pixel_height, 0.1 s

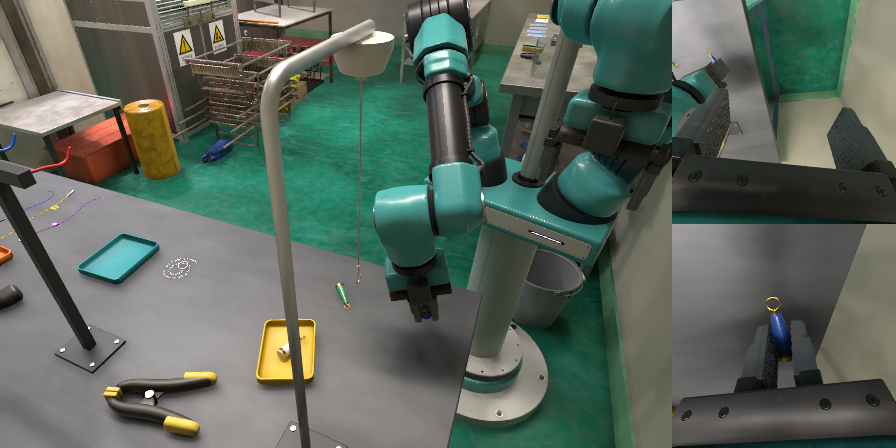R 143 520 479, 26 96 -5, 96 -27 -9, 17. L 317 265 455, 0 100 0, 76 0 -65, 94. Camera 579, -1 58 81, 100 1 0

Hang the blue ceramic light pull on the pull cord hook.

R422301072498526476483 L589180314
